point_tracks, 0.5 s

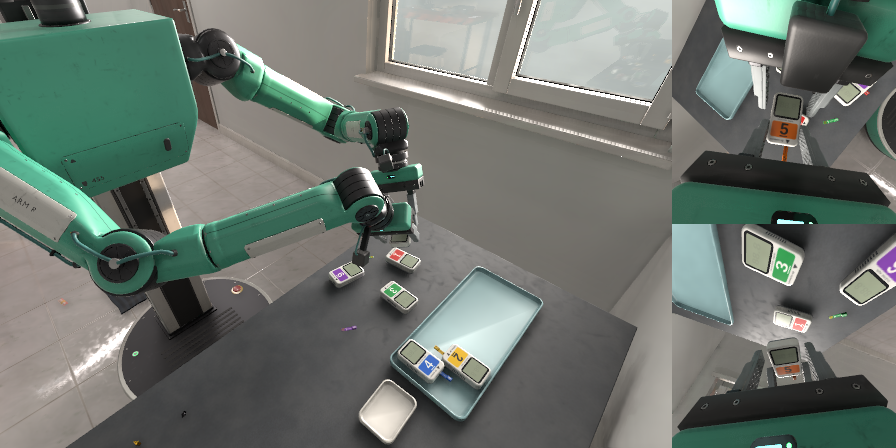R 136 27 737, 47 36 80, -87 7 49, 60. L 147 -4 762, 20 95 22, -88 7 48, 44. Camera 589, -2 -78 -63
0: (377.1, 214.5, 0.640)
1: (416.4, 234.7, 0.717)
2: (380.6, 236.5, 0.756)
10: (392.4, 167.7, 0.735)
11: (387.3, 222.2, 0.777)
12: (415.2, 220.1, 0.746)

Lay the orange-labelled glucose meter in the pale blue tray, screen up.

0: (370.4, 232.2, 0.614)
1: (412.0, 251.4, 0.690)
2: (375.0, 255.2, 0.727)
10: (399.4, 155.1, 0.757)
11: (397.4, 208.5, 0.795)
12: (419.1, 206.1, 0.773)
